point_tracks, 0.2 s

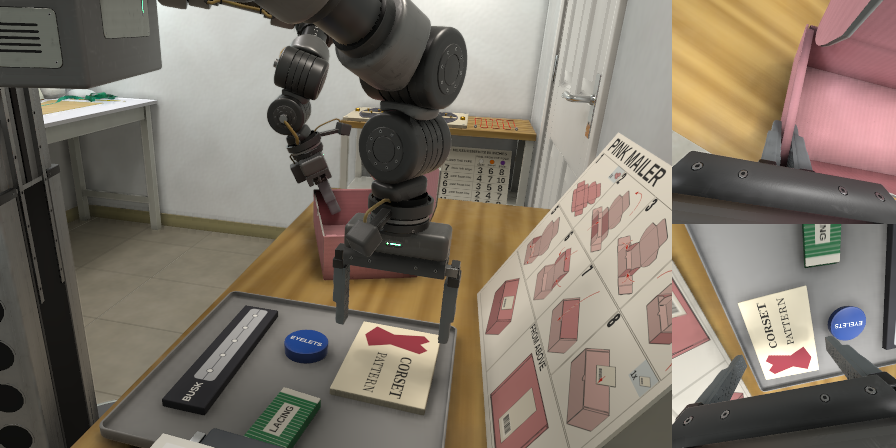R 65 113 611, -3 94 35, -95 -13 27, 110. L -5 -37 1069, 40 84 36, 11 35 -93, 9. Base. Camera 383, 3 -94 -35
0: (398.1, 223.5, 0.569)
1: (447.2, 330.2, 0.593)
2: (337.7, 310.0, 0.629)
10: (308.0, 152.6, 1.025)
11: (333.3, 207.4, 1.055)
12: (331.8, 202.8, 1.082)
base: (0.000, 0.000, 0.000)

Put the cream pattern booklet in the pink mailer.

0: (397.7, 253.1, 0.581)
1: (445.9, 356.3, 0.606)
2: (338.3, 335.4, 0.640)
10: (307.9, 152.7, 1.025)
11: (333.1, 206.6, 1.060)
12: (332.1, 203.5, 1.078)
